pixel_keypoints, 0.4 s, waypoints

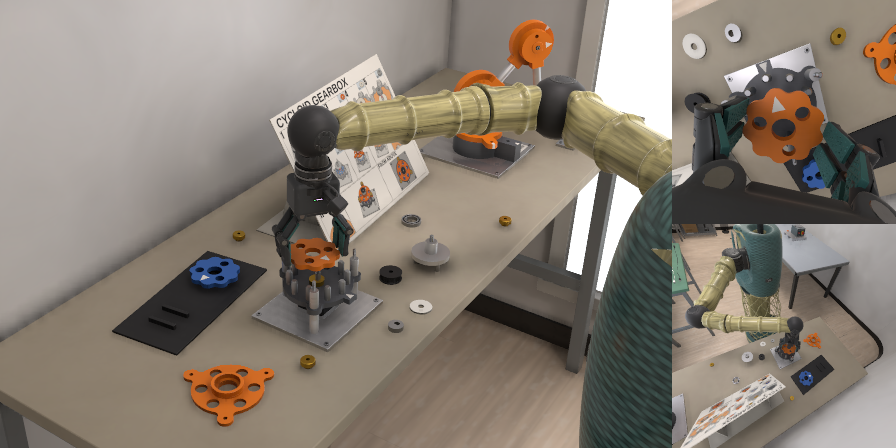R -42 46 1688, -2 86 51, -94 15 -30, 92. Base. Camera 1888, 1 -86 -51

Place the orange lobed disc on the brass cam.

R480463507505542508453560505 B500500500
